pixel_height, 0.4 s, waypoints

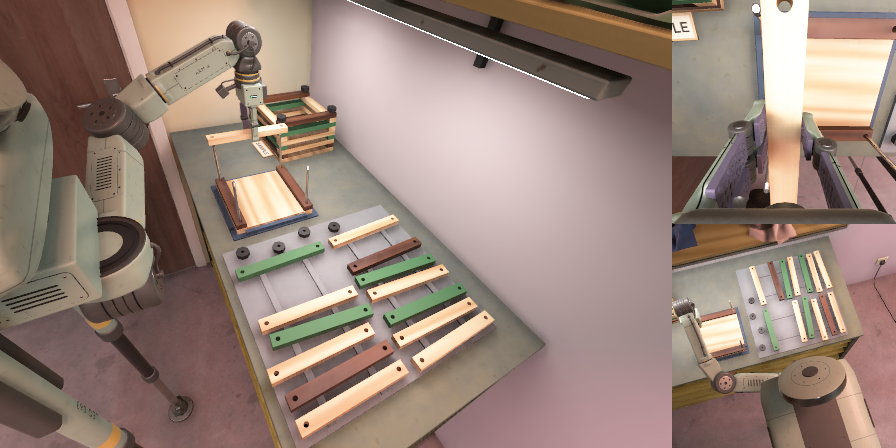R -206 466 862, 0 100 -1, 49 -1 -87, 29. Base. Camera 674, 7 69 72, 100 -10 0

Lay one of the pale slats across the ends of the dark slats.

R250127206501501501491 B500500500
